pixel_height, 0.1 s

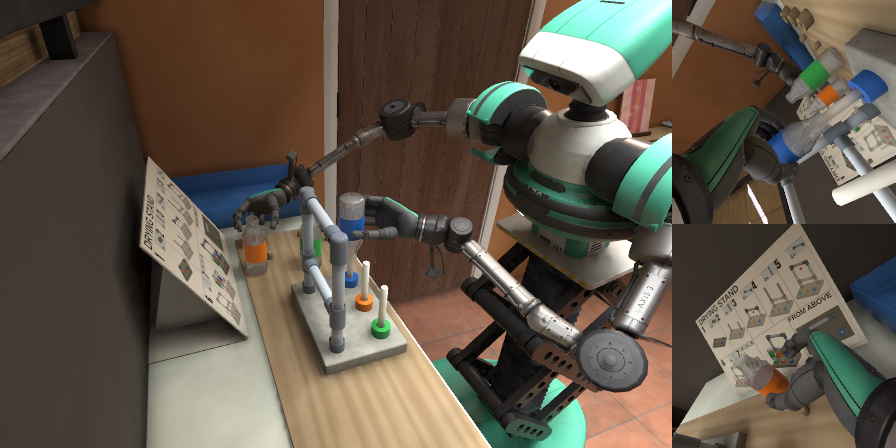R -195 530 890, 2 28 -96, -100 1 -1, 68, tips 15 6 124, 23 88 125, 6 88 125, -10 40 66, -21 39 59. L 37 449 748, -93 -9 -34, 35 -3 -94, 45, tips 15 -17 124, 21 -77 125, 4 -77 125, -12 -77 122, -28 -74 110. Camera 639, 0 51 86, 100 -1 0

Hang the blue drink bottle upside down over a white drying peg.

R255224108500500500499t500500500i500500500m500500500r500500499l500500500 L350239158500500500485t499489498i500505499m500504499r500501500l500500500
